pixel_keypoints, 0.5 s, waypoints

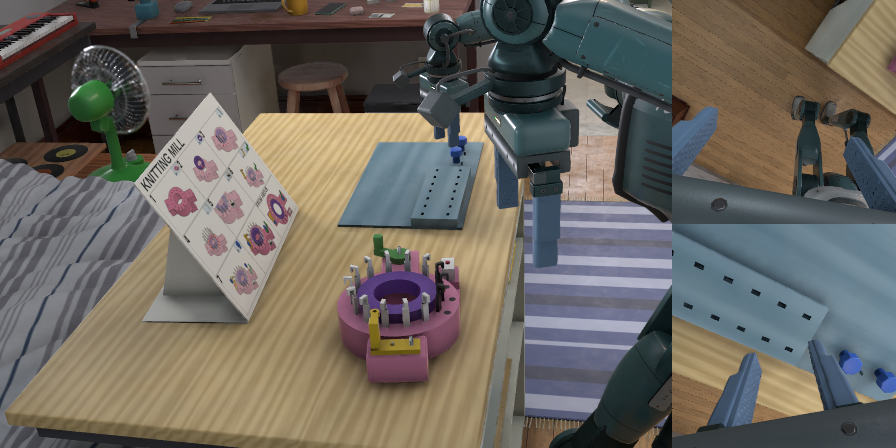R 217 -172 1798, 10 88 46, -42 -38 82, 42. L 178 -1 862, 10 88 46, -11 -45 89, 110. Base. Camera 800, -10 -88 -46

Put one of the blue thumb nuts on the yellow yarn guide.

R616282552630369555605360547 L686318500 B500500500
